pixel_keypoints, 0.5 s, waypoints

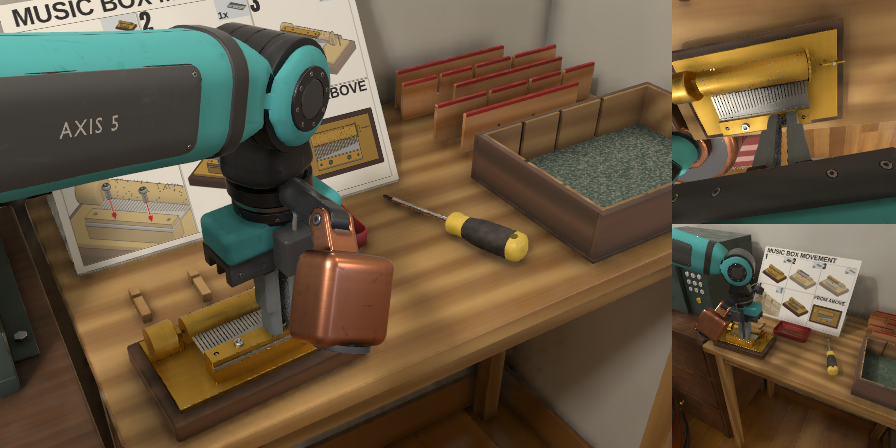R -50 83 689, 2 83 56, 81 -35 48, 8. Camera 524, -2 -83 -56

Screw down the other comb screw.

R436469499420634510468634489
